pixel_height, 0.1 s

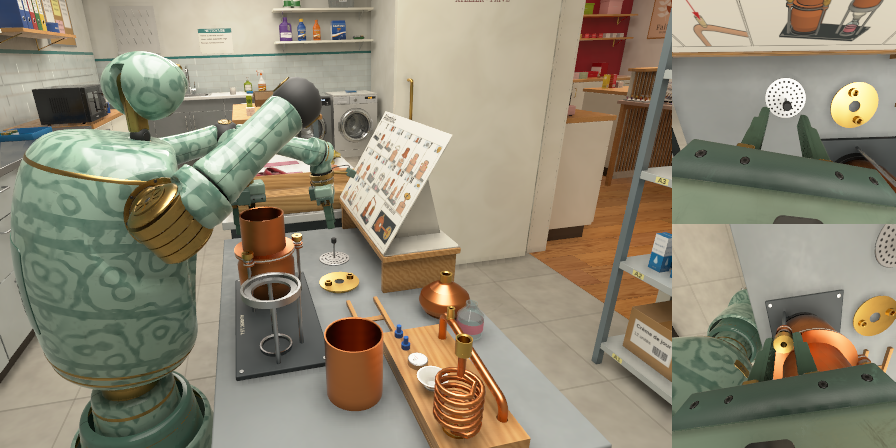R -244 410 1032, -1 100 0, 95 1 30, 25. L -28 461 1200, 15 99 0, -3 0 -100, 40. Base. Camera 582, -1 36 93, 100 3 0

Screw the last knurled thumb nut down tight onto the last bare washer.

R245227172500535500510 L330221120500500500500 B500500500
